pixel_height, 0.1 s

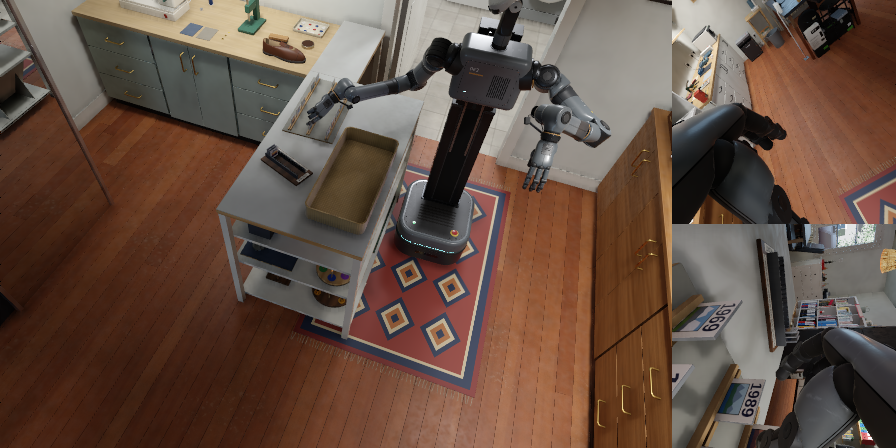R -37 1498 1778, -68 71 19, -38 -12 -92, 36, tips 17 10 124, 27 81 125, 6 44 74, -13 40 66. L 765 1203 1167, 0 100 0, 29 0 96, 96, tips 17 13 122, 29 -106 123, 6 -107 125, -18 -107 121. Base. Camera 1583, 4 79 61, 100 -6 0

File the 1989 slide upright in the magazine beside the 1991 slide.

R310119075500500500499t500500500i500499500m500500500r500500500 L528174380500500500500 B500500500
